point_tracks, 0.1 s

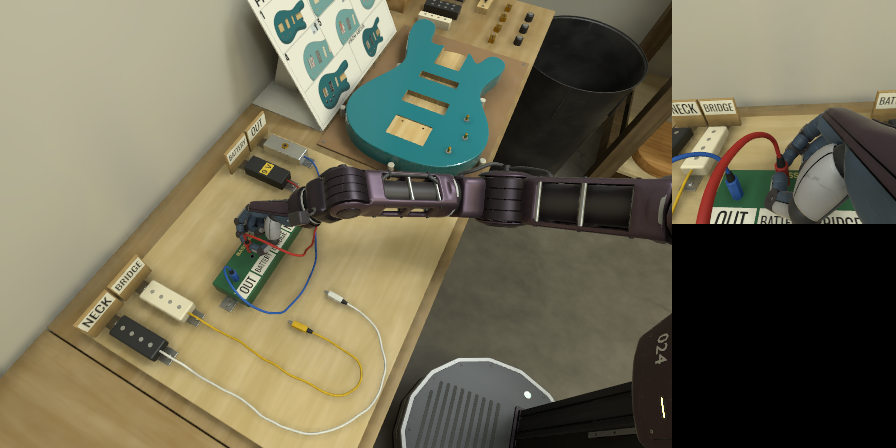R -149 39 663, -49 80 34, -73 -59 34, 2, tips 15 28 90, 15 49 92, 5 38 53, -9 36 48, -19 35 43. Base. Camera 656, 1 -51 -86
0: (277.9, 186.5, 0.623)
1: (250.4, 250.3, 0.659)
2: (241.7, 242.2, 0.667)
3: (0.015, 0.028, 0.090)
4: (0.015, 0.049, 0.092)
5: (0.005, 0.038, 0.053)
6: (-0.009, 0.036, 0.048)
7: (-0.019, 0.035, 0.043)
base: (0.000, 0.000, 0.000)

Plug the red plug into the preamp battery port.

0: (277.7, 191.7, 0.629)
1: (250.4, 254.3, 0.667)
2: (242.7, 247.0, 0.673)
3: (0.015, 0.036, 0.087)
4: (0.017, 0.041, 0.088)
5: (0.005, 0.038, 0.052)
6: (-0.009, 0.036, 0.047)
